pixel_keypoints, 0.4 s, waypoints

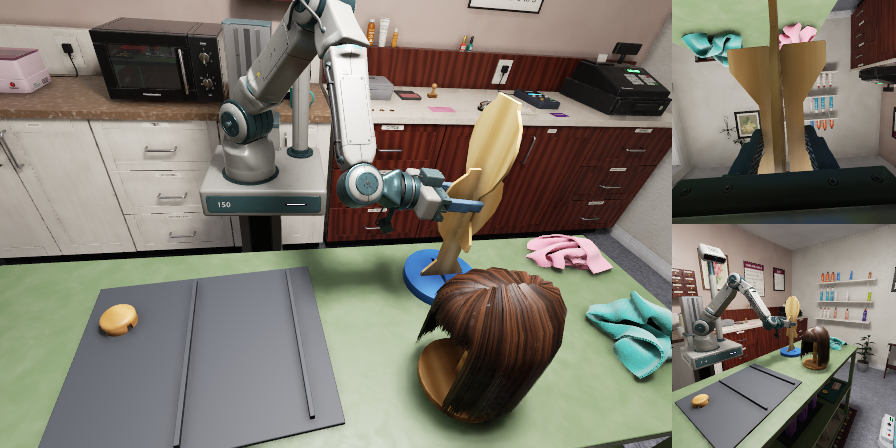R 256 -50 653, 96 7 27, -17 -60 78, 47. Base. Camera 1389, 8 -79 -60

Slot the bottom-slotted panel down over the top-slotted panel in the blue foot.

R568485568626505574613481558
